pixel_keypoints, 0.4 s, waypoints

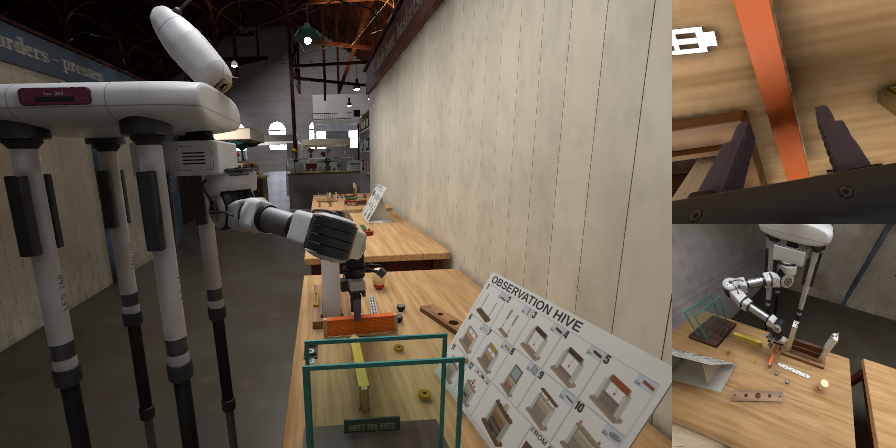R 62 279 1091, 3 98 19, 11 18 -98, 55. Base. Camera 560, -3 -98 -19

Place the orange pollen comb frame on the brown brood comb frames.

R518585503 B500500500
